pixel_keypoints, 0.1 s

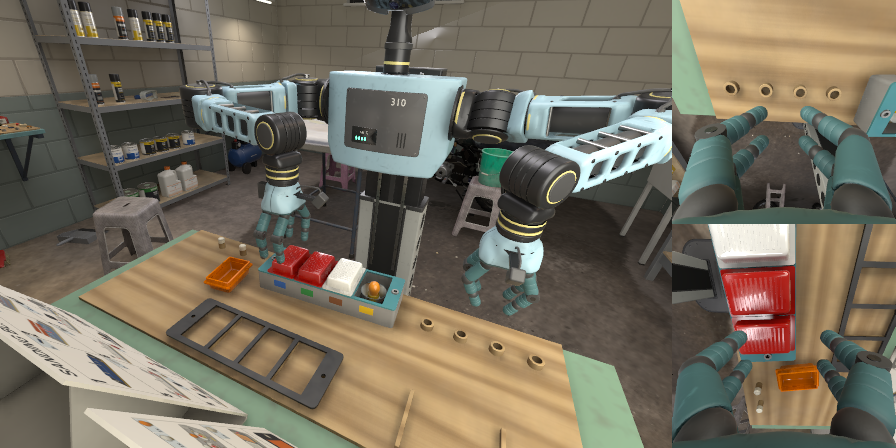R -104 39 643, -4 88 46, -40 41 -82, 76, tips 19 -46 131, 19 46 131, -19 46 131, -19 -46 131. L 265 121 534, 1 83 56, -92 -21 33, 33, tips 19 25 131, 19 -25 131, -19 -25 131, -19 25 131. Base. Camera 464, 4 -88 -47

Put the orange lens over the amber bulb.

R442445502458513496431542508t500501500i500500501m500500501r500500500 L675520500636599501673613498i500500500m500500500
